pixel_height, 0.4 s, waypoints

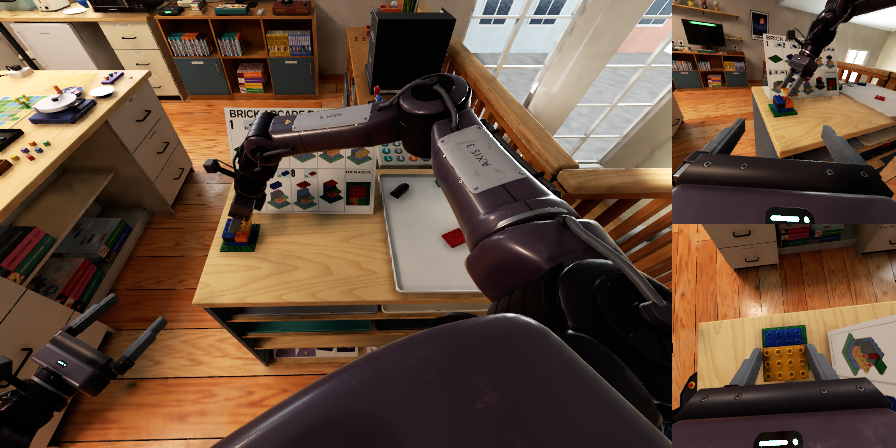R -260 522 437, -48 88 1, 1 0 100, 63. L -377 482 172, 36 19 91, 93 0 -37, 110. Base. Head -31 51. Camera 611, 0 78 63, 100 0 0

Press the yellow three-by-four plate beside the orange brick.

R236220080501500501490 L134311130500500500500 B500500500 E500500
